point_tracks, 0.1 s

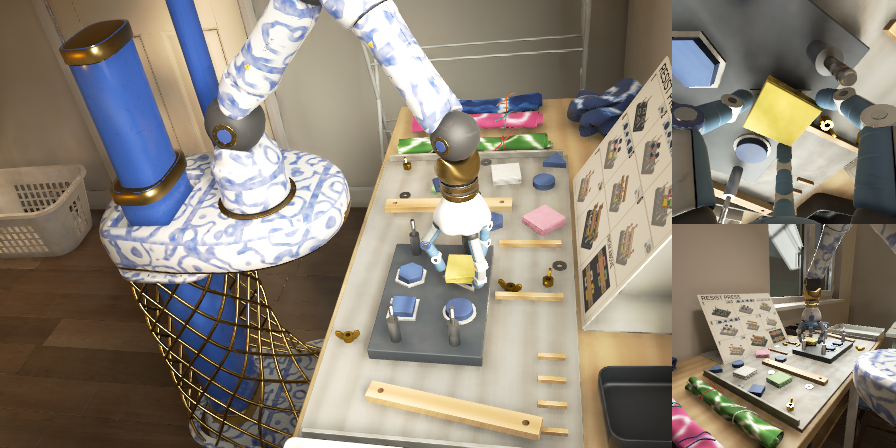R 222 70 1155, 17 80 57, 95 1 -30, 70, tips 0 -42 146, 38 21 146, -38 22 147. Base. Camera 830, -18 -79 -58
0: (460.1, 206.7, 1.087)
1: (438.6, 263.4, 1.169)
2: (492.0, 264.6, 1.142)
3: (0.000, -0.042, 0.146)
4: (0.038, 0.021, 0.146)
5: (-0.038, 0.022, 0.147)
base: (0.000, 0.000, 0.000)

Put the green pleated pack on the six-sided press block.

0: (459.8, 202.1, 1.082)
1: (435.2, 259.4, 1.165)
2: (494.9, 260.7, 1.135)
3: (0.000, -0.048, 0.146)
4: (0.042, 0.024, 0.146)
5: (-0.042, 0.024, 0.147)
